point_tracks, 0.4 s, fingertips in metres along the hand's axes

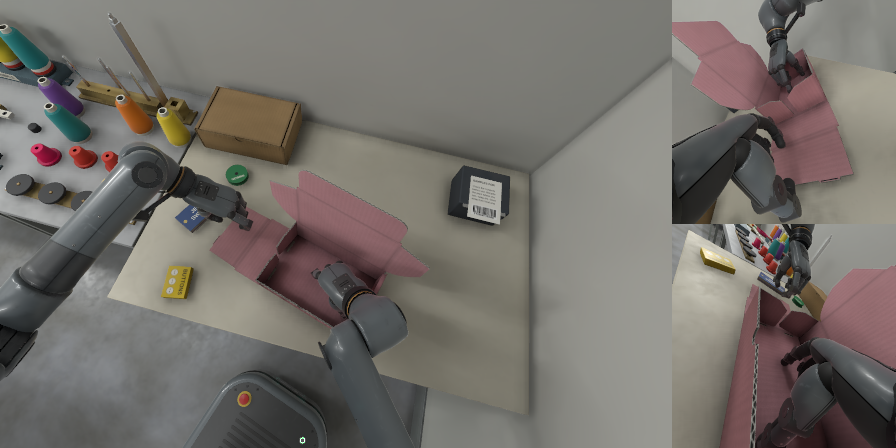R -12 150 675, -6 36 93, -52 -81 28, 68, tips 17 -14 121, 28 99 125, 6 44 75, -13 40 67. L -242 -4 707, 5 40 91, -98 -13 12, 27, tips 17 -16 108, 27 -76 109, 6 -44 75, -13 -40 66. Base. Camera 695, 5 -38 -92
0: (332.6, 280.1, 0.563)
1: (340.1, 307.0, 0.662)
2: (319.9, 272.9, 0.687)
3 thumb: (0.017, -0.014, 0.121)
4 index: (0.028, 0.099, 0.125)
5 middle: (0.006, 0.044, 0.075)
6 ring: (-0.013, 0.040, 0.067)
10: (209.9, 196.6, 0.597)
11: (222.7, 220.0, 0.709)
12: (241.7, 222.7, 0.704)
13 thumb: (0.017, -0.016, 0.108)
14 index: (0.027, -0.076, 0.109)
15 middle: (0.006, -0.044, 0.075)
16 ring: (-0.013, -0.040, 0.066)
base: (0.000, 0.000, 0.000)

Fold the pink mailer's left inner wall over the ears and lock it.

0: (332.7, 282.1, 0.573)
1: (338.3, 305.4, 0.675)
2: (321.9, 277.5, 0.695)
3 thumb: (0.018, -0.008, 0.122)
4 index: (0.027, 0.090, 0.127)
5 middle: (0.006, 0.043, 0.075)
6 ring: (-0.013, 0.040, 0.066)
10: (215.8, 204.1, 0.630)
11: (226.8, 225.0, 0.743)
12: (245.0, 227.7, 0.738)
14 index: (0.026, -0.076, 0.109)
